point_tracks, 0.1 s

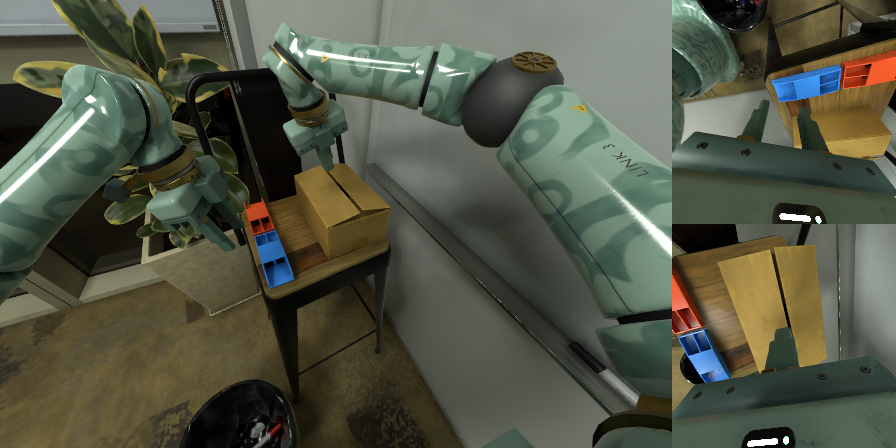R -18 -136 510, 21 50 84, 86 -50 8, 0. L -184 16 394, 26 67 70, 3 -73 69, 41. Base. Head -21 43. Camera 1204, 0 -73 -68
0: (311.3, 115.5, 0.410)
1: (323.3, 165.3, 0.509)
2: (330.9, 161.1, 0.511)
10: (179.7, 176.8, 0.311)
11: (236.1, 219.8, 0.415)
12: (224.1, 245.8, 0.374)
base: (0.000, 0.000, 0.000)
head: (-0.358, 0.750)

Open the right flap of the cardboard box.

0: (309.0, 131.3, 0.445)
1: (325.0, 178.0, 0.536)
2: (332.1, 173.7, 0.537)
10: (206.3, 177.5, 0.329)
11: (261.4, 215.0, 0.429)
12: (258.4, 234.1, 0.397)
